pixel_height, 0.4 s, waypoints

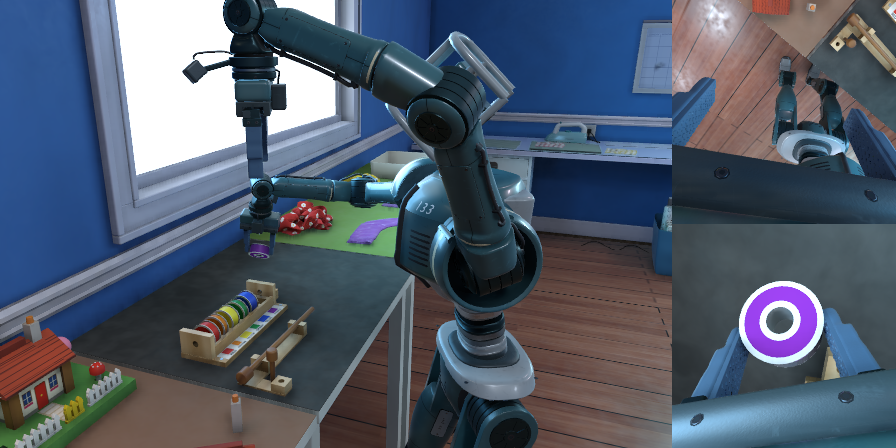R -234 575 1545, -10 98 18, 99 12 -7, 62. L -118 163 815, 0 100 0, -7 0 100, 110. Base. Camera 694, 0 31 95, 100 1 0

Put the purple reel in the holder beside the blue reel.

R255259130424520508495 L258160531 B500500500
